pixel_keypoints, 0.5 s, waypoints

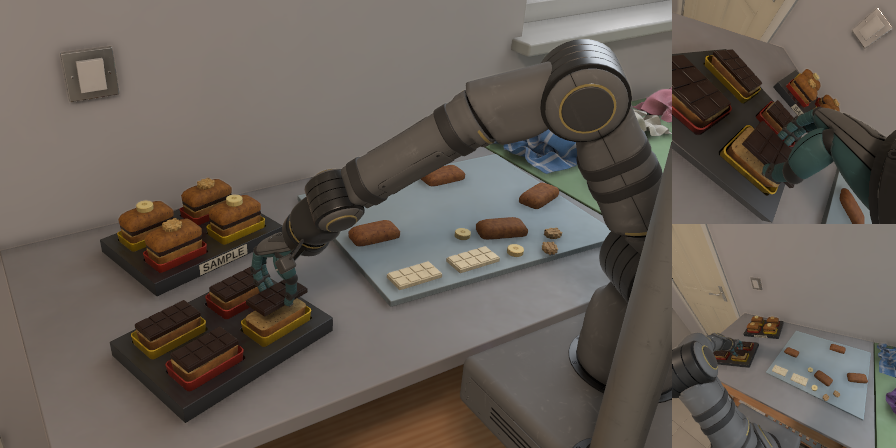R -87 98 1033, 0 86 51, -71 -36 60, 39, tips 13 13 104, 18 64 105, 4 65 105. Base. Camera 693, 1 -86 -51

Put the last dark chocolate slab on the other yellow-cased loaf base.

R434504502448619506429600498t500505499i500497499m500498499 B500500500
